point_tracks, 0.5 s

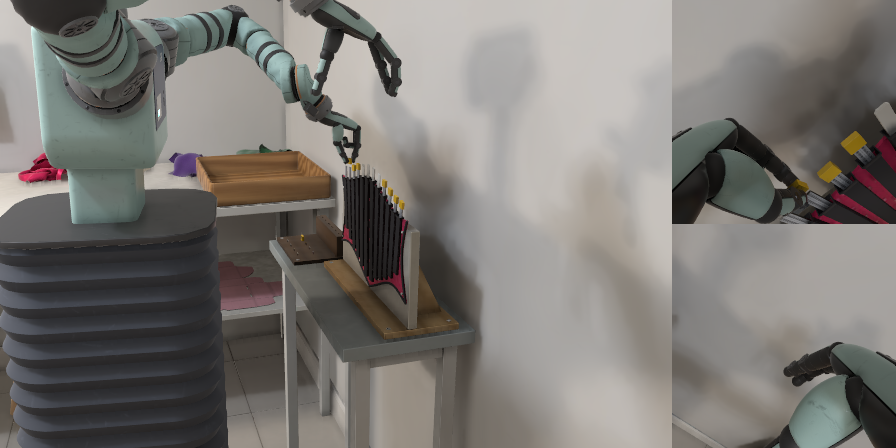R 24 -179 916, 0 96 30, 99 -4 14, 81, tips 13 -10 103, 18 89 104, 3 90 105. L 30 -146 1548, 11 96 24, -93 19 -30, 0, tips 13 -32 104, 14 -46 105, 5 -37 56. Base. Camera 581, 0 -96 -29
0: (353.7, -9.0, 0.880)
1: (315.0, 87.5, 0.909)
2: (390.3, 86.3, 0.923)
3: (0.013, -0.010, 0.103)
4: (0.018, 0.089, 0.104)
5: (0.003, 0.090, 0.105)
10: (342.6, 103.2, 1.519)
11: (344.4, 158.1, 1.545)
12: (352.7, 156.6, 1.551)
13: (0.013, -0.032, 0.104)
14: (0.014, -0.046, 0.105)
15: (0.005, -0.037, 0.056)
base: (0.000, 0.000, 0.000)

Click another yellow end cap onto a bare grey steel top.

0: (353.8, -9.1, 0.880)
1: (315.1, 87.5, 0.909)
2: (390.4, 86.3, 0.923)
10: (342.7, 108.5, 1.522)
11: (344.5, 163.1, 1.548)
12: (352.9, 161.7, 1.554)
13: (0.014, -0.037, 0.102)
14: (0.015, -0.041, 0.103)
